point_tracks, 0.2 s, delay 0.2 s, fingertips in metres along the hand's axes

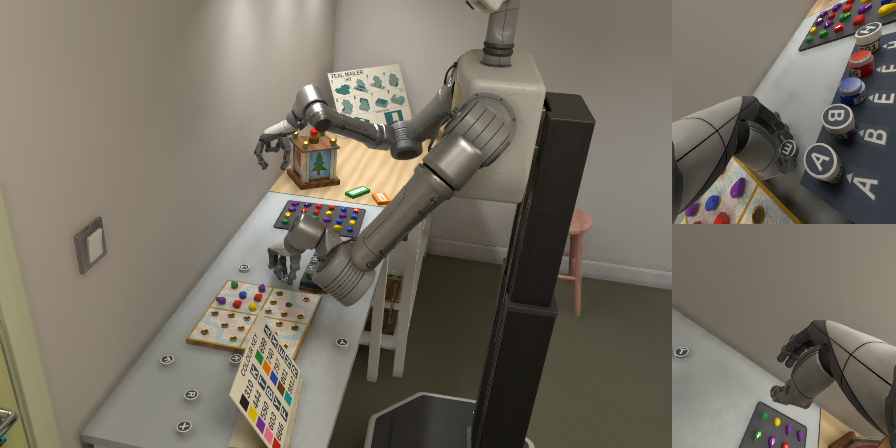R -189 -179 1886, -5 88 47, -98 -13 14, 39, tips 14 23 134, 25 78 135, 7 78 136, -11 44 71. L -142 150 1774, -4 88 47, 63 39 -67, 23, tips 15 -31 134, 27 -70 136, 7 -69 135, -11 -44 68. Base. Camera 990, 4 -88 -47
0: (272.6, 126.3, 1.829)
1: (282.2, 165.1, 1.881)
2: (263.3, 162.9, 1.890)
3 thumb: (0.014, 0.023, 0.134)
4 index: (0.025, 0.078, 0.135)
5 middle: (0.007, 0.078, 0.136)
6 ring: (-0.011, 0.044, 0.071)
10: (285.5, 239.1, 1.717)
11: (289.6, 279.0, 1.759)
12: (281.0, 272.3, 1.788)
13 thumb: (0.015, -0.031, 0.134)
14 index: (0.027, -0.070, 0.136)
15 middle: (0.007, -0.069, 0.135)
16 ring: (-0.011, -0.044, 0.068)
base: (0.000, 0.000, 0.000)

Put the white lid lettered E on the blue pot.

0: (272.5, 126.3, 1.830)
1: (282.1, 165.1, 1.882)
2: (263.2, 162.9, 1.890)
5 middle: (0.007, 0.079, 0.136)
10: (287.9, 225.7, 1.703)
11: (290.4, 265.0, 1.750)
12: (284.7, 260.9, 1.768)
13 thumb: (0.017, -0.049, 0.129)
14 index: (0.025, -0.060, 0.133)
15 middle: (0.007, -0.063, 0.132)
16 ring: (-0.011, -0.045, 0.063)
